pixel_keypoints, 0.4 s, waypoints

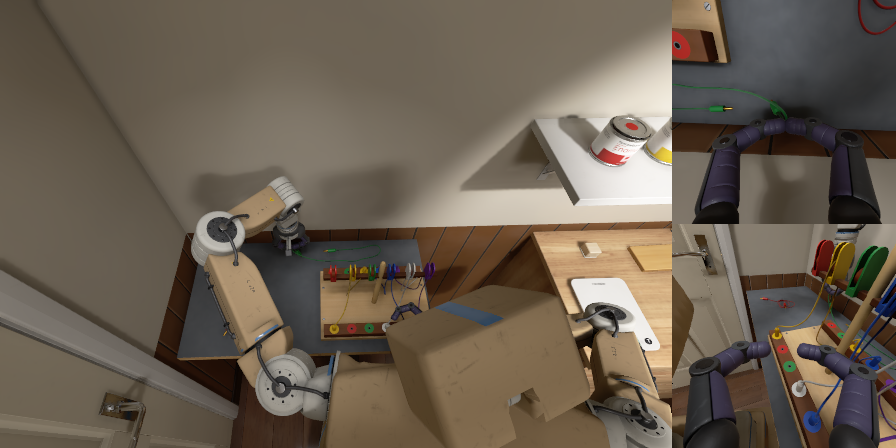R 135 256 864, -91 -6 40, 29 -78 55, 27, tips 0 -22 130, 0 22 130. L -136 76 1078, -1 50 87, -99 10 -7, 0, tips 0 8 131, 0 -5 132. Base. Camera 1012, 0 -57 -82

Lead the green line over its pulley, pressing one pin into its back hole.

R600662500550664497554634502t500500500i500500500 L445540512448563512454564510t500496497i500507496 B500500500
